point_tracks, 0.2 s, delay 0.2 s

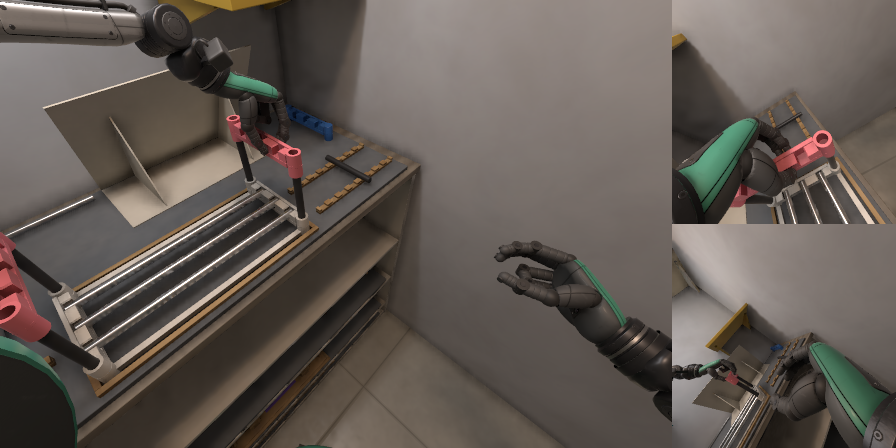R 244 60 429, -95 -23 23, 33 -69 64, 27, tips 15 26 124, 24 68 126, 6 68 126, -10 40 66, -21 40 59. L -117 -148 557, 13 76 63, -70 52 -49, 18, tips 15 -28 124, 23 -61 125, 7 -60 125, -10 -43 56, -22 -42 51. Base. Head 14 43. Camera 501, -2 -69 -73
0: (604.7, 288.9, 0.402)
1: (508.0, 278.8, 0.414)
2: (506.6, 252.6, 0.445)
3: (0.015, 0.026, 0.124)
4: (0.024, 0.068, 0.126)
5: (0.006, 0.068, 0.126)
6: (-0.010, 0.040, 0.066)
7: (-0.021, 0.040, 0.059)
10: (251.6, 72.4, 0.481)
11: (262.8, 146.8, 0.548)
12: (279.3, 138.8, 0.566)
13: (0.015, -0.028, 0.124)
14: (0.023, -0.061, 0.125)
15: (0.007, -0.060, 0.125)
16: (-0.010, -0.043, 0.056)
17: (-0.022, -0.042, 0.051)
base: (0.000, 0.000, 0.000)
head: (0.250, 0.751)

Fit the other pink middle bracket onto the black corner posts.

0: (604.6, 288.8, 0.402)
1: (507.9, 278.7, 0.414)
2: (506.6, 252.5, 0.445)
5: (0.007, 0.068, 0.125)
7: (-0.022, 0.040, 0.059)
10: (251.7, 72.5, 0.481)
11: (260.9, 147.8, 0.546)
12: (281.0, 138.1, 0.569)
13: (0.015, -0.024, 0.124)
14: (0.023, -0.066, 0.125)
15: (0.006, -0.065, 0.125)
17: (-0.021, -0.041, 0.051)
